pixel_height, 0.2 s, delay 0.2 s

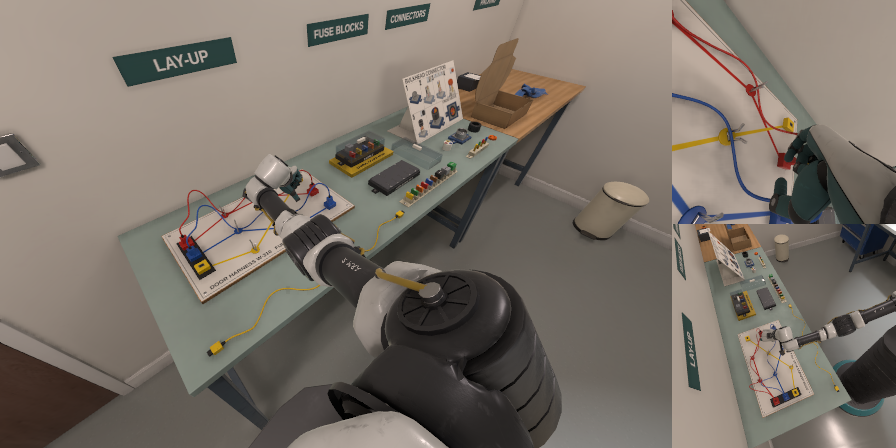R -135 598 723, 41 90 16, -36 0 93, 12, tips 17 28 107, 17 67 108, 6 43 74, -10 40 66, -21 39 60. Base. Head -52 45. Camera 680, 0 72 70, 100 0 0

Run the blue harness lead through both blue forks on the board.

R295198077500502500499t500500500i499500500m500500499r500500500l500500500 B500500500 E501500
